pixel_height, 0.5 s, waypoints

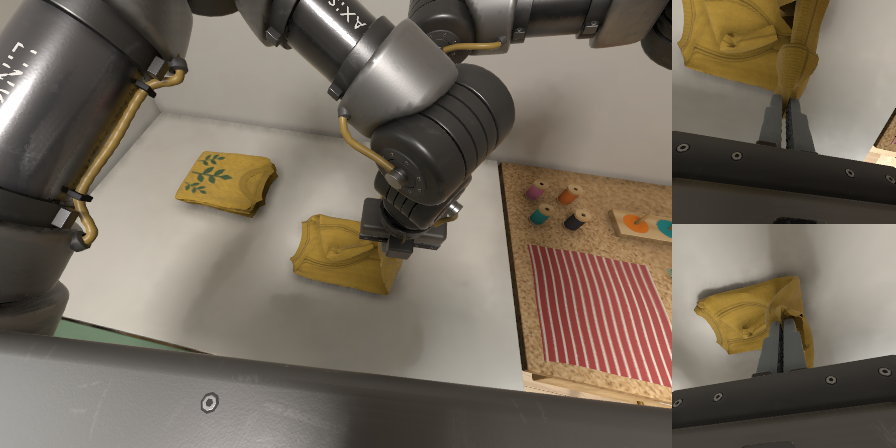R 118 431 375, -2 100 -10, 99 0 -17, 3. L 94 432 237, 3 98 18, 99 0 -17, 7. Base. Head 6 57. Camera 608, 0 84 54, 100 0 0

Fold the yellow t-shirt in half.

R416186178499509499497 L408249177500509500501 B500500538
